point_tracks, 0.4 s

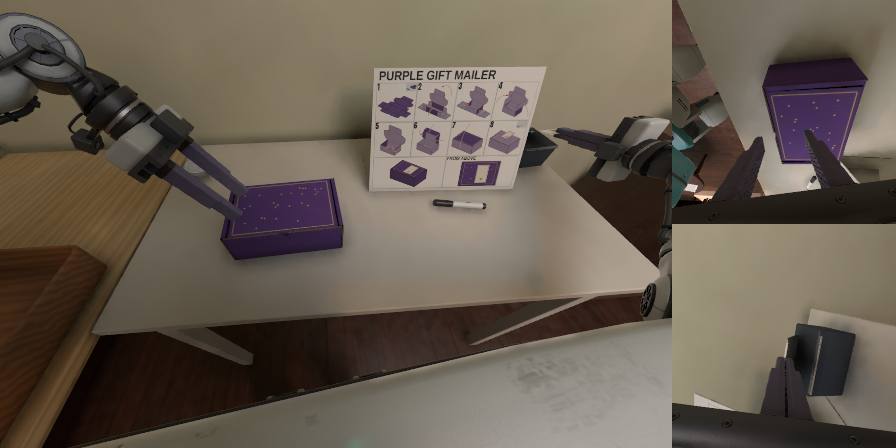R 614 -246 606, -15 -59 79, 4 80 60, 0. L -185 -43 415, 54 55 64, -14 -69 71, 60. Base. Camera 1235, 0 -62 -78
0: (612.3, 146.1, 0.511)
1: (564.0, 128.2, 0.600)
2: (559.8, 136.0, 0.612)
10: (169.8, 150.7, 0.339)
11: (238.8, 187.3, 0.443)
12: (231.1, 213.7, 0.387)
base: (0.000, 0.000, 0.000)

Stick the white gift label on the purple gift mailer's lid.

0: (629.3, 127.2, 0.480)
1: (575.8, 111.3, 0.570)
2: (571.1, 119.8, 0.582)
10: (169.8, 150.6, 0.339)
11: (238.8, 187.3, 0.443)
12: (231.2, 213.6, 0.387)
